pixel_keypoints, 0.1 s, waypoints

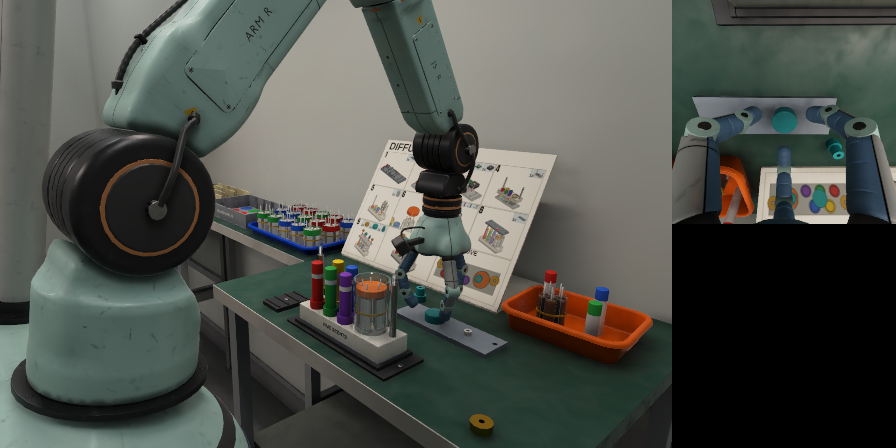R 163 128 781, 0 97 26, -16 -26 95, 58, tips 0 -37 146, 32 18 146, -33 19 146. Base. Camera 360, 0 -97 -25

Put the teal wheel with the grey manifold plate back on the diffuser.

R601520507607641504589609509t500500500i499500500m501499500 B500500500
